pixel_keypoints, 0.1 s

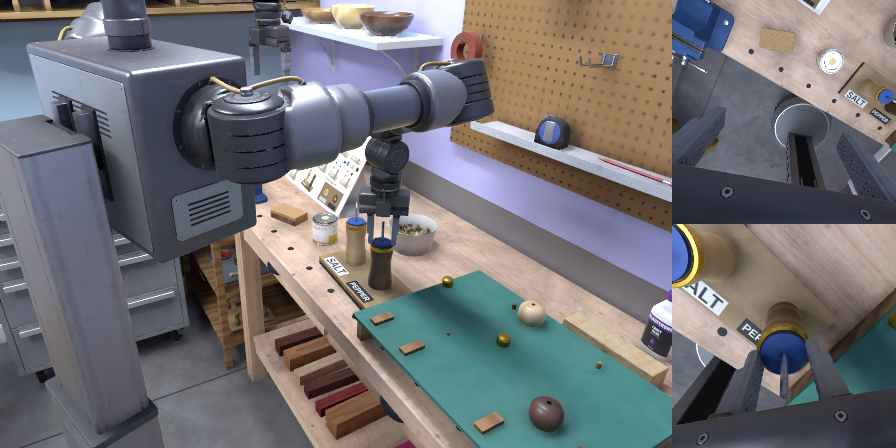R 108 34 1193, -1 89 45, 99 7 -12, 42. L -172 -395 1340, -1 89 45, 72 32 -61, 110. Base. Camera 725, 1 -89 -45

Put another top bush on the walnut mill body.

R548452501534521500555524502 L432202500 B500500500
